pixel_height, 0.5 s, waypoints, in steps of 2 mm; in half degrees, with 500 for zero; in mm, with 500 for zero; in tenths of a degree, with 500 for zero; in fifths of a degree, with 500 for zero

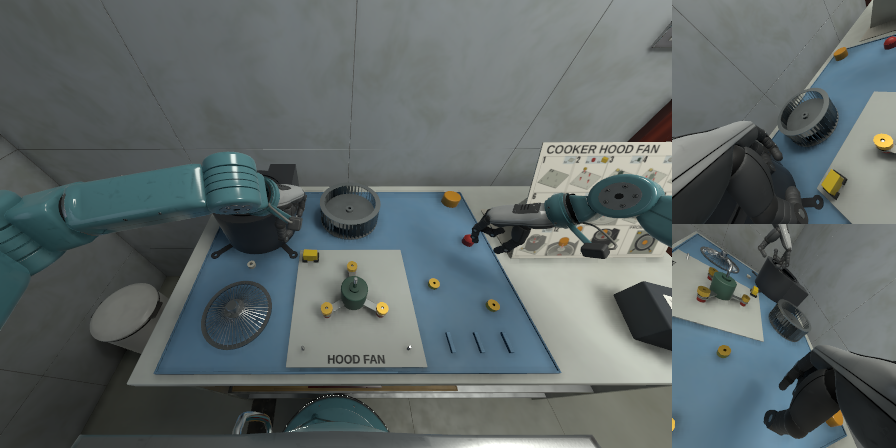R 358 429 314, 0 100 0, -78 0 63, 19, tips 15 23 124, 16 71 125, 6 43 74. L -93 386 334, 0 100 0, -29 0 -96, 26, tips 16 -17 108, 17 -73 108, 6 -43 74. Base. Head 0 49. Camera 1332, 0 75 66, 100 0 0

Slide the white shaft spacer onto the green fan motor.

R487243452500500501501t499500500i500501500m500500500 L260223482499411501492t500494499i500503500m500500500 B500500500 E499501
